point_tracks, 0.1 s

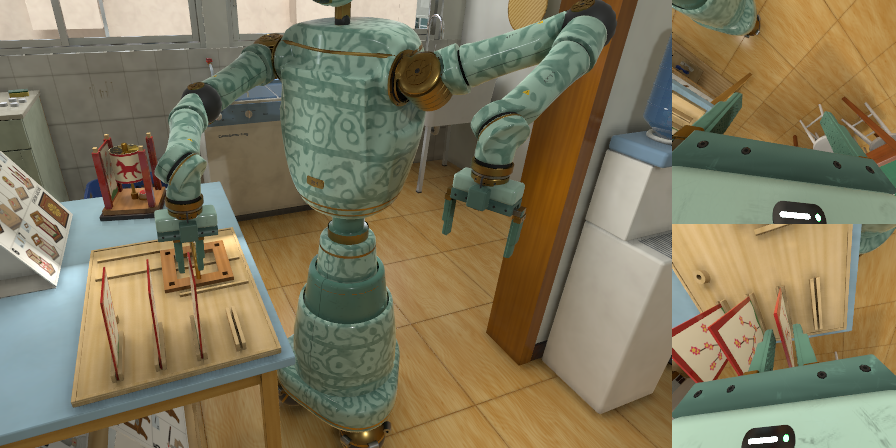R -295 83 934, -6 88 46, 93 -12 35, 26. L 260 26 848, -3 88 48, 77 33 -54, 110. Base. Camera 717, 2 -88 -48
0: (184.8, 210.9, 0.879)
1: (178.3, 265.5, 0.926)
2: (201.6, 262.1, 0.942)
10: (488.4, 177.4, 0.790)
11: (510.4, 249.9, 0.813)
12: (444.1, 225.7, 0.883)
base: (0.000, 0.000, 0.000)

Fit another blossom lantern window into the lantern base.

0: (184.6, 210.8, 0.878)
1: (184.8, 264.5, 0.930)
2: (195.0, 263.0, 0.937)
10: (488.3, 177.3, 0.790)
11: (510.4, 249.9, 0.813)
12: (444.1, 225.7, 0.883)
